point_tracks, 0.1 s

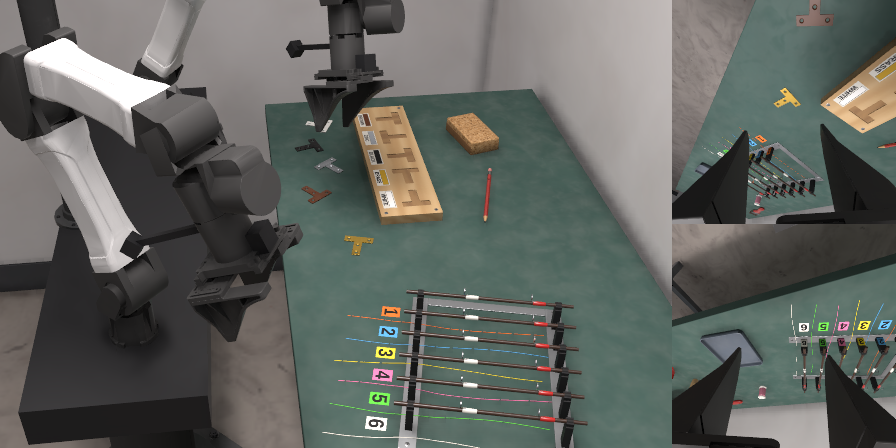R -116 108 1055, 40 81 43, 32 -56 76, 75. L -6 -172 1473, 6 98 21, 68 -20 70, 64. Camera 918, 0 -80 -60
0: (194.1, 232.4, 1.003)
1: (224.0, 337.6, 1.019)
2: (255.2, 287.5, 1.091)
10: (326.9, 49.8, 1.447)
11: (347.9, 118.9, 1.502)
12: (314.0, 124.5, 1.443)

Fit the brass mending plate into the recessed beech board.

10: (339.4, 66.4, 1.441)
11: (361.3, 136.3, 1.489)
12: (319.7, 140.4, 1.445)
